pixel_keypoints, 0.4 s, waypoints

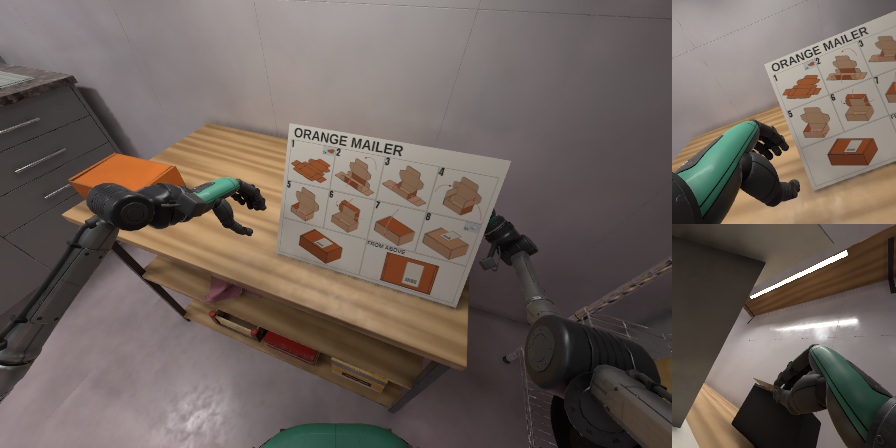R 271 -81 659, -66 -35 66, -17 -79 -59, 0, tips 15 38 125, 21 51 126, 4 52 125, -13 49 123, -27 50 109. L -171 -13 525, 38 51 77, -25 86 -45, 45, tips 15 -16 124, 21 -76 125, 4 -77 125, -13 -77 122, -27 -79 109. Base. Head 0 39. Camera 1286, 0 -68 -73

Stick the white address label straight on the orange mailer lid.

R653472481603458487603444479t501513495i499492497m500496499r501498498l500499500 L373434501410511498424468503t500500500r500500500l500500500 B500500500 E500500
